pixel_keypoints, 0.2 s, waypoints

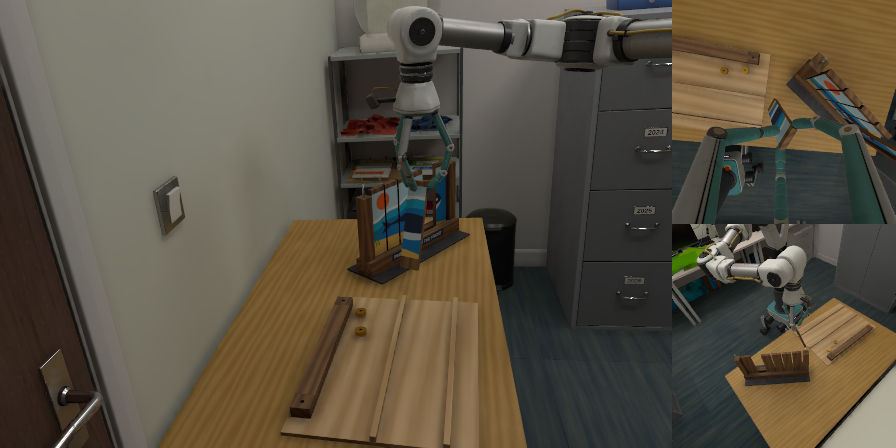R 160 -78 1098, 7 91 41, 55 -37 75, 29, tips 0 -14 196, 23 7 198, -24 7 198. Base. Camera 595, -8 -92 -38

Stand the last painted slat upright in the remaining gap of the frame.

R588344529588433539589423531t500500500i483497495m517496495 B500500500
